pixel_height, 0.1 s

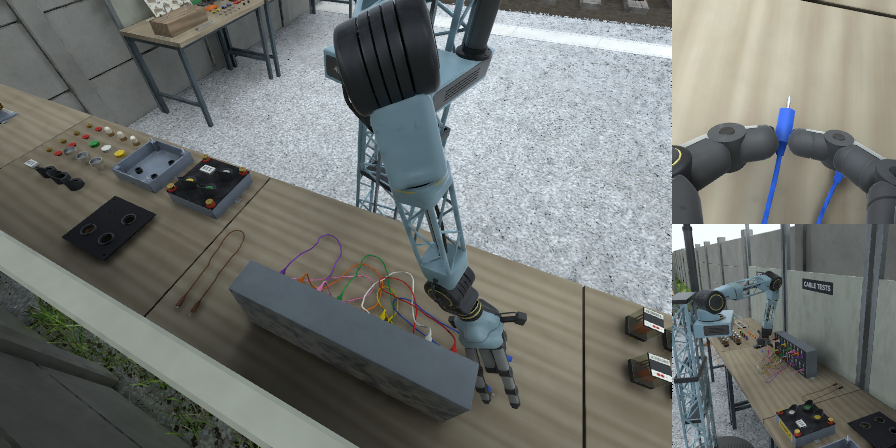R 387 798 215, 58 74 -33, -39 -10 -92, 7, tips 0 -17 158, 30 109 169, 0 13 160, -30 109 168. Camera 855, -2 78 62, 100 3 0

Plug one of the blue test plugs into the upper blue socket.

R501353056500500500493t500507496i500500500m500487493r500492504
